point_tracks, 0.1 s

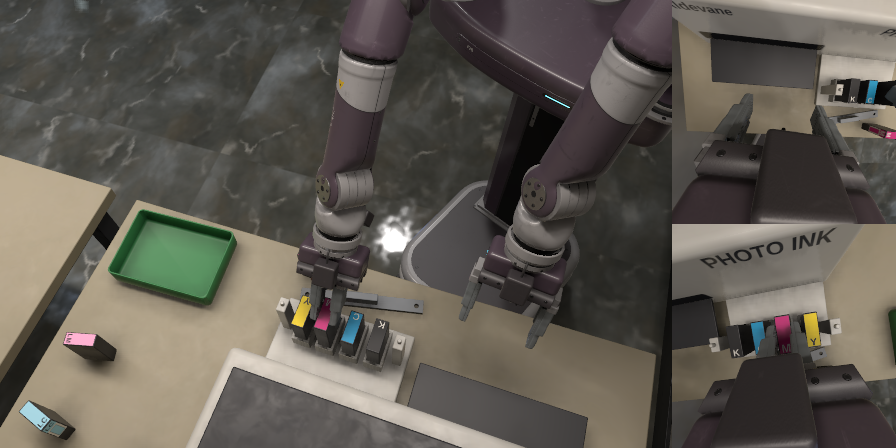R -15 136 913, -12 85 52, -94 -26 21, 21. L 226 136 816, -13 78 61, -90 -35 26, 84. Base. Camera 1793, -7 -49 -87
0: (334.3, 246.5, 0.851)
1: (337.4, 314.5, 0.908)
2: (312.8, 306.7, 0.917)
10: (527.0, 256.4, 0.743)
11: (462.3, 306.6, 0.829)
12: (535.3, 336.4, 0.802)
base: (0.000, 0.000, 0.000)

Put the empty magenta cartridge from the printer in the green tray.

0: (334.1, 232.2, 0.825)
1: (330.6, 301.5, 0.884)
2: (318.1, 297.6, 0.888)
10: (527.9, 255.1, 0.743)
11: (463.0, 305.5, 0.829)
12: (536.0, 335.3, 0.802)
